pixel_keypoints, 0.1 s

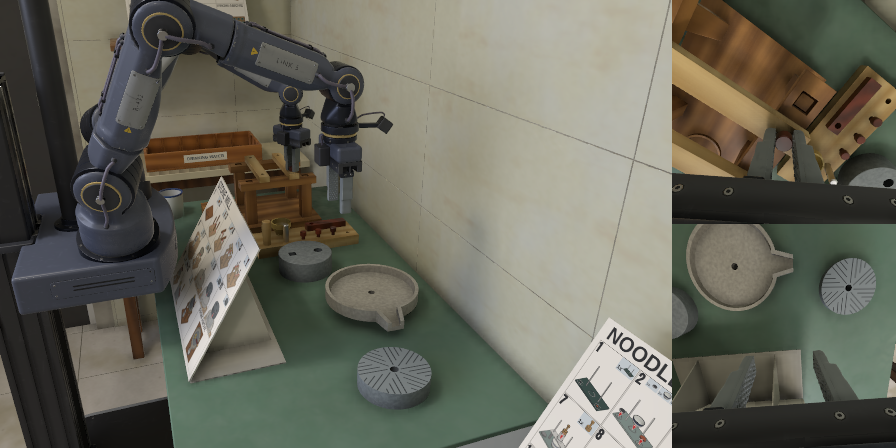R 6 -45 1093, -1 91 41, 34 39 -86, 59. L -131 -171 1694, -1 91 42, 77 28 -58, 17. Base. Camera 726, 1 -91 -41

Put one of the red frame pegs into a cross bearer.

R503373500 L455355500462416497449410502 B500500500
